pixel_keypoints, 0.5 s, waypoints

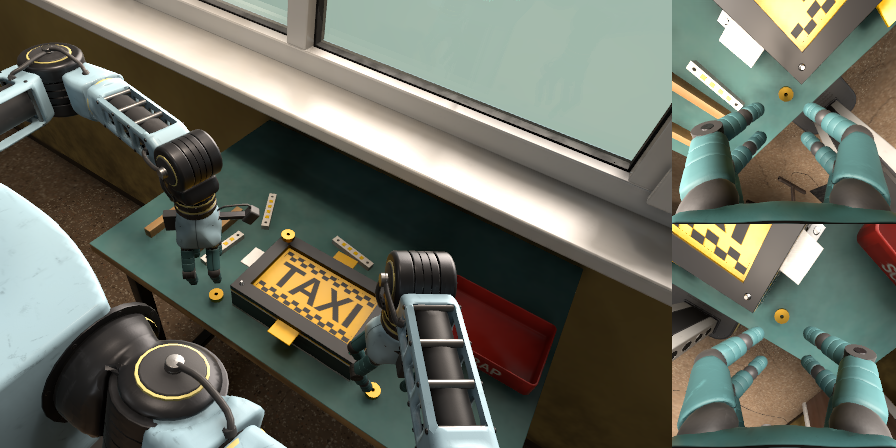R 71 215 685, -10 69 72, 99 3 11, 40, tips 19 -28 131, 19 28 131, -19 28 131, -19 -28 131. L -218 67 792, -10 69 72, 14 72 -67, 40, tips 19 28 131, 19 -28 131, -19 -28 131, -19 28 131. Base. Camera 731, 10 -69 -72

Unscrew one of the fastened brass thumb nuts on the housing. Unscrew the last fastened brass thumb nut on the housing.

R570603542544653562564695509t500499500i500500500m500500500r500500500 L421435566407523563436499553t500500500i500500500m500501500r500499500 B500500500
